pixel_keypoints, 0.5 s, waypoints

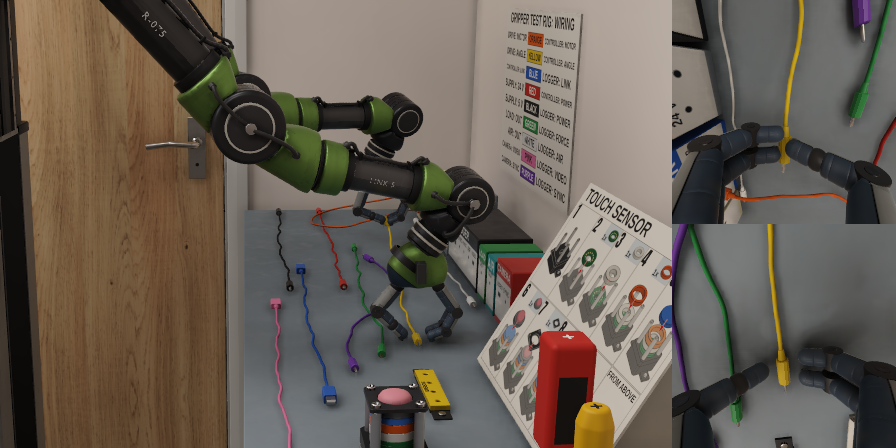R 124 176 1503, 2 97 24, 100 -3 6, 27, tips 0 -23 130, 12 22 131, -12 21 131. L 108 1 2050, 21 92 33, -98 22 3, 2, tips 0 10 126, 12 -9 130, -12 -10 130. Base. Camera 527, 1 -97 -23

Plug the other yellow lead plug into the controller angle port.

R582556500565668500593668500t500500500i500500500m500500500 L539419500546500500553497500t500491494i500508496m500509494 B500500500
